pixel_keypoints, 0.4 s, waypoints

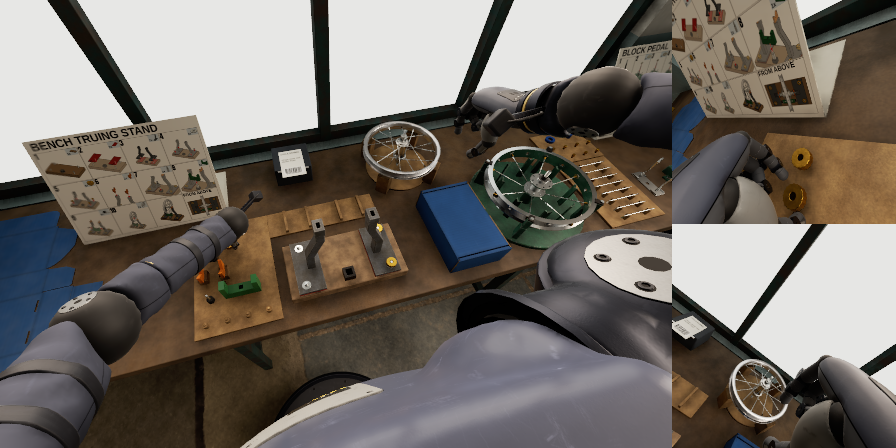R 240 -156 550, -6 36 93, -28 -90 33, 23, tips 15 20 124, 15 73 125, 6 44 74, -10 40 66, -21 39 59. L -312 51 848, 0 55 84, 87 42 -27, 23, tips 15 -20 124, 15 -73 125, 6 -43 74, -10 -40 66, -22 -39 60. Base. Head -27 57. Camera 772, 0 -55 -84

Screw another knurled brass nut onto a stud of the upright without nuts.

R665297501t500500500i500500500m500500500r500500500l500500500 L377493511397531511387523508t500500500i500500500m500500500r500500500l500500500 B500500500 E501500
